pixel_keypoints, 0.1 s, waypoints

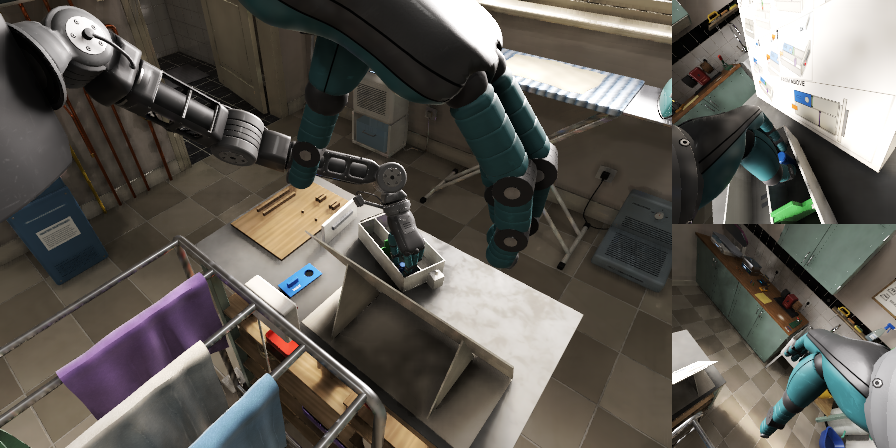R 34 -19 229, 3 73 68, 93 23 -29, 96, tips 15 -12 123, 21 106 124, 4 106 125, -13 107 122. L 160 105 1005, 2 76 65, -45 -57 69, 12, tips 15 -27 124, 15 -66 125, 6 -43 70, -10 -42 62. Base. Camera 806, -3 -73 -68

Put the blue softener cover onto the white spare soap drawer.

R582103502 L568501492561552490566562495t500500500i500500500m500500502r500501504 B500500500
